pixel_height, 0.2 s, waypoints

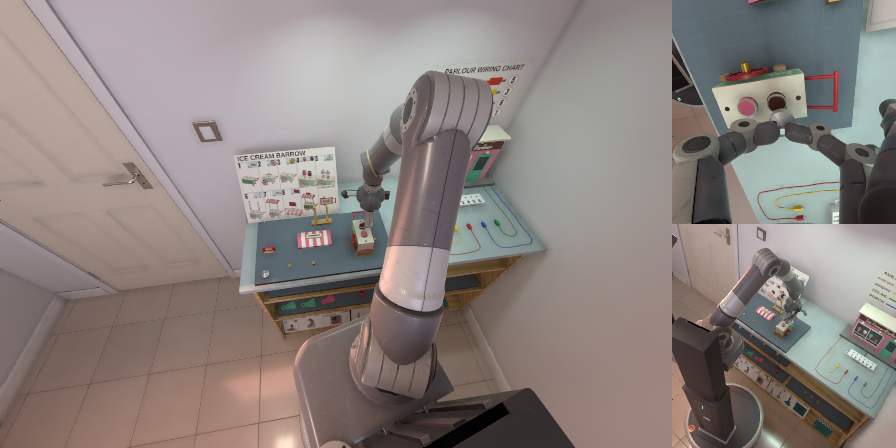R 122 747 618, 1 100 3, 6 -3 100, 5, tips 0 -17 158, 30 111 167, 0 11 160, -30 111 167. Base. Head -21 52. Camera 882, 0 78 62, 100 0 0

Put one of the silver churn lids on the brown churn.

R362220128499501500495t500502499i500499501m500497499r500499501 B500500500 E500500
